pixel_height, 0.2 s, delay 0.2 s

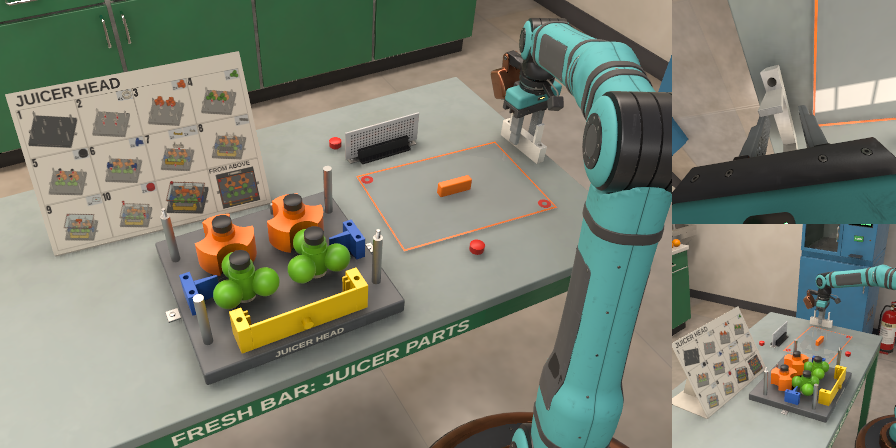R 398 848 1188, 0 100 0, -88 0 -47, 40. Base. Camera 884, -1 68 73, 100 1 0

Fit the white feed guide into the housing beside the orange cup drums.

R523134035500499500460 B500500500
